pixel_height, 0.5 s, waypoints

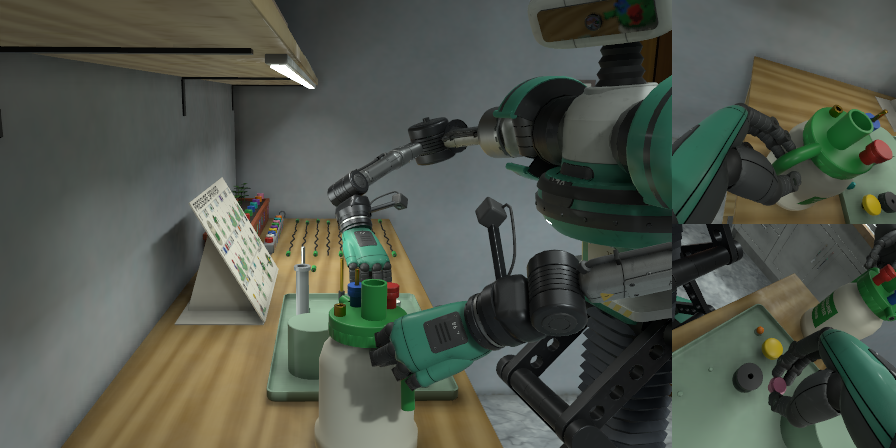R 72 363 1056, 1 100 1, 31 1 -95, 14, tips 15 33 124, 24 63 125, 6 61 125, -10 41 58, -21 40 53. L 87 294 692, -8 57 82, 96 -17 22, 21, tips 15 -29 125, 24 -65 126, 7 -65 126, -10 -41 65, -21 -39 59. Base. Camera 474, 0 20 98, 100 -1 0

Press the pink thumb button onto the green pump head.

R367281181499520500486t501513496i499494498m500493497r499502498l500501498 L405347180499499501501t499500499i500500500m500500499r500500500l500500500 B500500500
